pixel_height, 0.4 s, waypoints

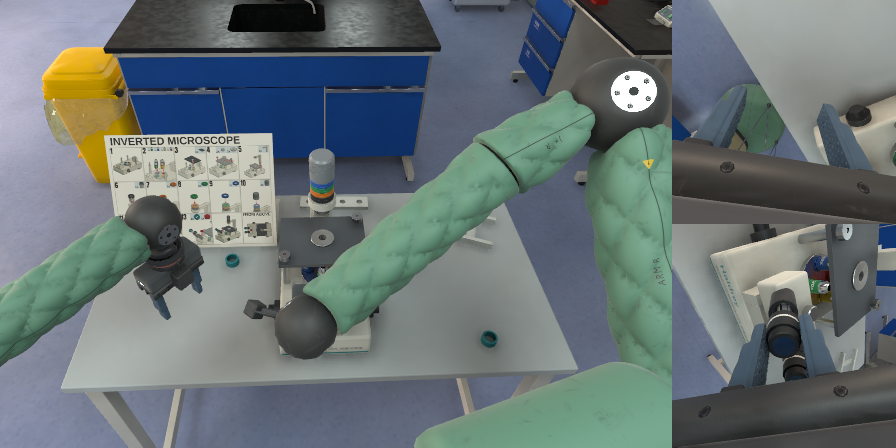R -38 723 497, -3 76 65, -4 -65 76, 28. L -286 746 536, -1 100 0, 61 0 80, 67. Camera 950, 1 71 71, 100 -2 0

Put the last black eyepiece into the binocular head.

R308310219500500500489 L180298204
